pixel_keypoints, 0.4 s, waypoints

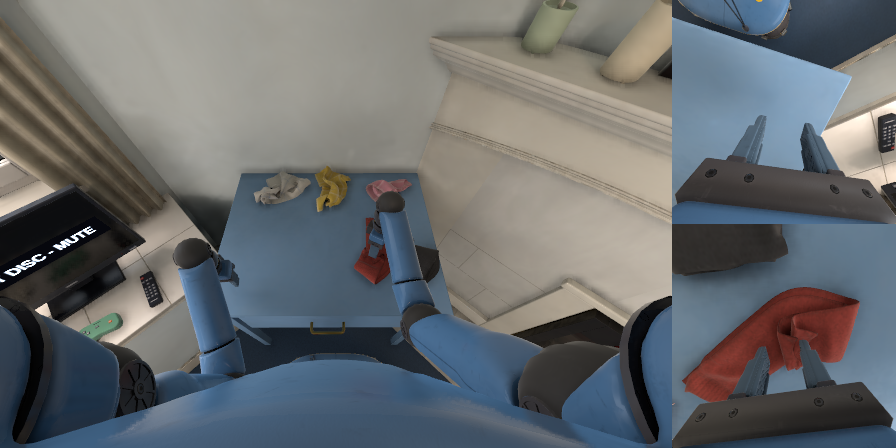R 140 86 865, -5 63 77, -48 66 -58, 43. L -342 182 771, -3 50 86, -99 7 -8, 50. Base. Head 0 56. Camera 979, 0 -56 -83

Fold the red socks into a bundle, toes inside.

R547487487543504498539530495 L375566500 B500500500
